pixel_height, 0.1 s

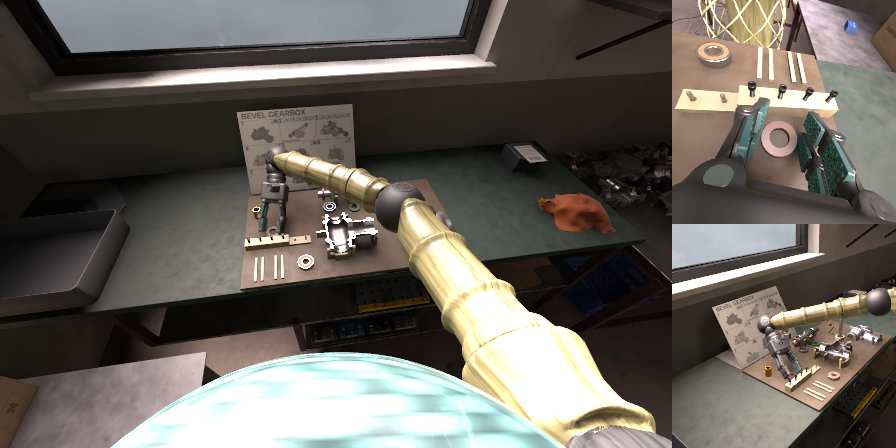R -214 692 590, -9 63 -77, -99 0 12, 46. Base. Head -2 49. Camera 734, 0 75 66, 100 0 0

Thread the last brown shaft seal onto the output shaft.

R271225050500500500489 B500500500
